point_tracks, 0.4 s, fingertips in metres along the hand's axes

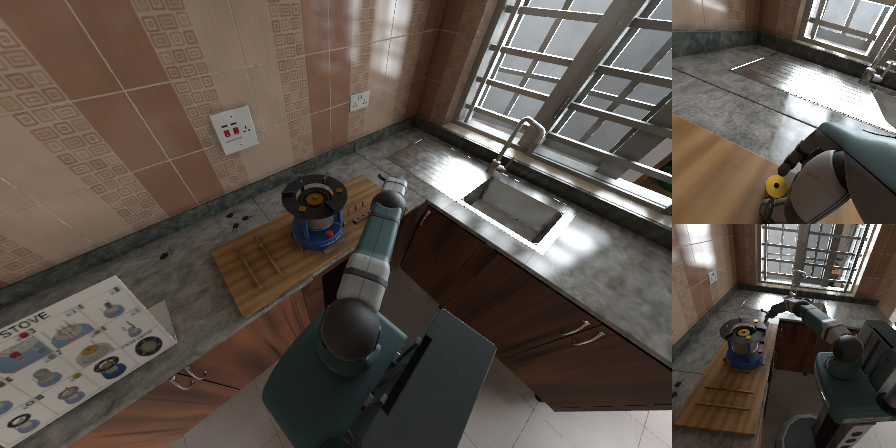R 277 -150 1191, -32 37 87, 79 -40 46, 19, tips 15 23 125, 15 71 125, 6 43 74. Base. Head -48 50. Camera 852, 0 -65 -76
0: (400.0, 183.0, 1.086)
1: (384.6, 196.2, 1.182)
2: (389.6, 193.6, 1.200)
3 thumb: (0.015, 0.023, 0.125)
4 index: (0.015, 0.071, 0.125)
5 middle: (0.006, 0.043, 0.074)
base: (0.000, 0.000, 0.000)
head: (-0.830, 0.865)

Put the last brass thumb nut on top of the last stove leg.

0: (400.0, 183.1, 1.086)
1: (385.2, 195.9, 1.184)
2: (389.0, 194.0, 1.198)
3 thumb: (0.015, 0.031, 0.125)
4 index: (0.015, 0.067, 0.125)
